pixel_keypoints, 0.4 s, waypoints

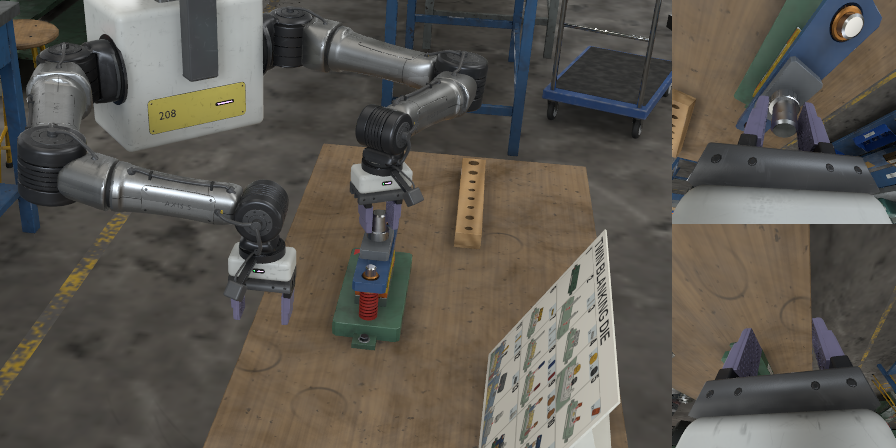R -113 132 1553, -3 87 48, -99 -9 12, 64. L 75 -6 1747, -3 87 49, -95 13 -28, 37. Base. Camera 1003, 3 -87 -49

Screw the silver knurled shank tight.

R426526500453630500400622500 L545401500538504491546481509 B500500500
